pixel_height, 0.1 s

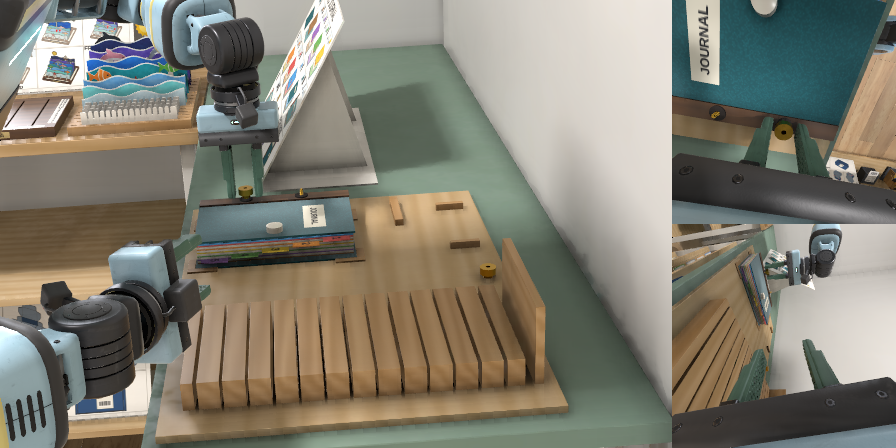R -176 484 1064, 31 8 95, -9 -99 11, 45. L -161 563 1509, 1 100 0, -100 1 -2, 28. Base. Camera 628, -2 38 92, 100 5 0

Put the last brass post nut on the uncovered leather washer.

R192267145 L244187065 B500500500
